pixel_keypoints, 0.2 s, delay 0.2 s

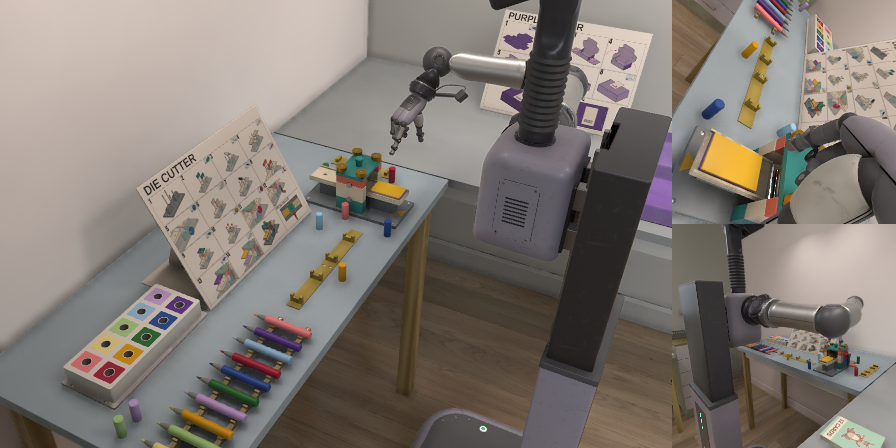R 166 -187 1683, -1 81 59, -76 37 -53, 58, tips 13 -9 104, 13 87 105, 5 36 62, -8 34 55. Base. Camera 1007, 0 -81 -59

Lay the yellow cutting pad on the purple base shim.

R580276512592342507561350517t500500500i500501500m500500500r500500499 B500500500
